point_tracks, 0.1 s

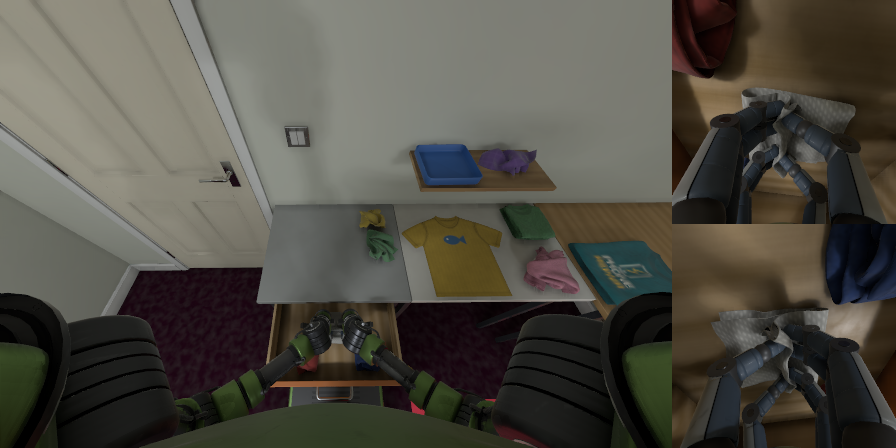R 38 431 910, -12 62 77, 2 78 -62, 0, tips 0 -7 140, 12 8 144, -12 8 144. L -32 433 911, 12 62 78, -1 -78 62, 0, tips 0 6 140, 12 -7 144, -12 -7 144. Base. Head 0 55. Camera 1693, 0 -57 -82
0: (349.3, 320.8, 0.817)
1: (344.2, 326.5, 0.916)
2: (344.5, 331.9, 0.904)
3: (0.000, -0.007, 0.140)
4: (0.012, 0.008, 0.144)
5: (-0.012, 0.008, 0.144)
10: (322.3, 321.4, 0.817)
11: (327.3, 326.9, 0.917)
12: (327.2, 332.2, 0.904)
13: (0.000, 0.006, 0.140)
14: (0.012, -0.007, 0.144)
15: (-0.012, -0.007, 0.144)
base: (0.000, 0.000, 0.000)
head: (-0.001, 0.959)

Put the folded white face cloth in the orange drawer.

0: (349.5, 321.0, 0.814)
1: (344.4, 326.7, 0.913)
2: (344.6, 332.0, 0.901)
3: (0.000, 0.011, 0.130)
4: (0.012, -0.008, 0.136)
5: (-0.012, -0.009, 0.135)
10: (322.0, 321.6, 0.815)
11: (327.0, 327.1, 0.914)
12: (326.9, 332.4, 0.902)
13: (0.000, -0.011, 0.130)
14: (0.012, 0.009, 0.136)
15: (-0.012, 0.010, 0.135)
